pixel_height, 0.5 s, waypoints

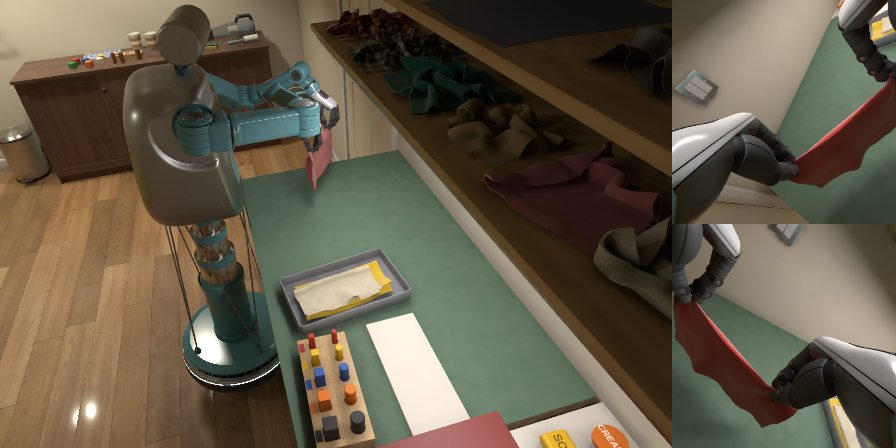R -133 809 1525, 0 100 0, 98 0 -20, 0, tips 13 38 125, 20 53 126, 5 52 126. L -77 809 1697, 0 100 0, -95 0 32, 0, tips 16 -37 125, 20 -52 126, 4 -52 125. Base. Camera 1033, -4 60 80, 100 6 0

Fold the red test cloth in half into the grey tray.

R311147224t506531486i499480491m500490495 L328124224t503470487i499519491m501508496 B502462352
